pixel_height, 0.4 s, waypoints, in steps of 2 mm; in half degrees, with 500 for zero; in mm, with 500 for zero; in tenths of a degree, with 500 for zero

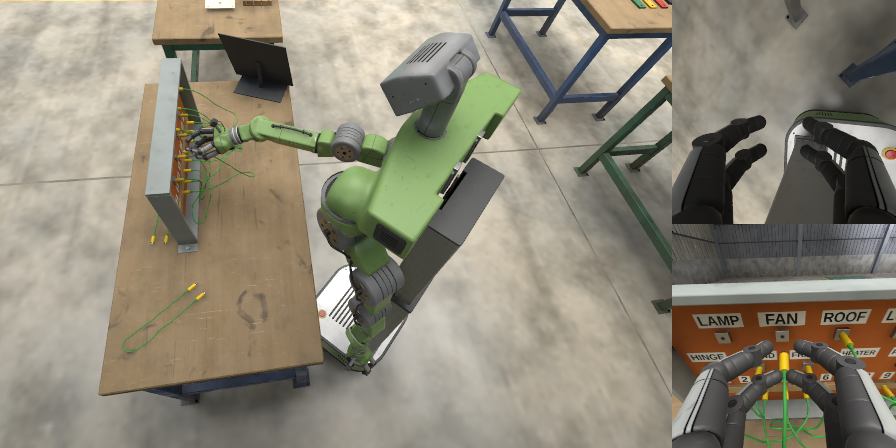R -419 998 849, -95 29 -14, -14 0 99, 22, tips 18 -19 147, 18 19 147, -18 9 144, -18 -9 144. L 225 1542 227, 15 96 -25, -78 27 57, 40, tips 18 28 147, 18 -28 147, -18 -28 147, -18 28 147. Base. Camera 2112, 7 87 49, 100 -8 0

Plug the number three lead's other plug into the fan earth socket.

R183148557501500496500t500500500i500500501m500493497r500507497 L359363285500500500501t500500500i500500500m500500500r500500500 B500500500
